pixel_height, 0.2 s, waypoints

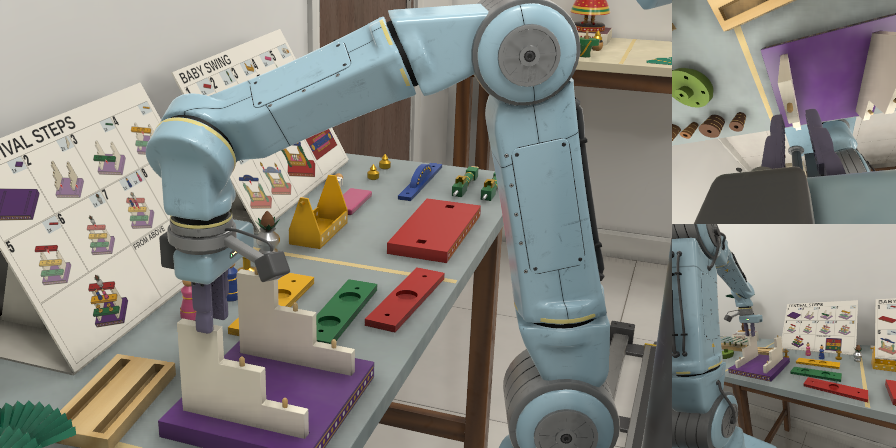R -138 471 902, 0 100 0, 37 0 93, 22. Camera 617, 0 37 93, 100 0 0

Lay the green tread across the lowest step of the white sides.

R221290172500495500531
